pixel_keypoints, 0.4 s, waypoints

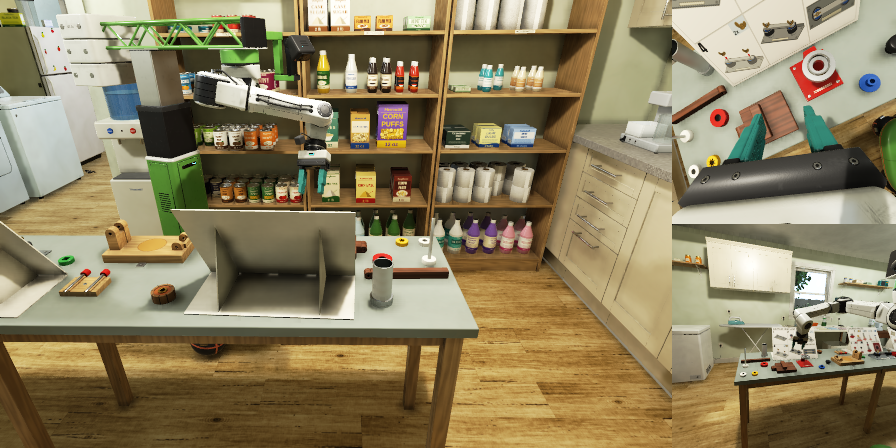R -78 -107 1192, -9 99 -14, -94 -4 33, 54. Base. Camera 601, -1 -90 -43

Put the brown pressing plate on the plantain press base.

R500415519510469525488469510 B500500500
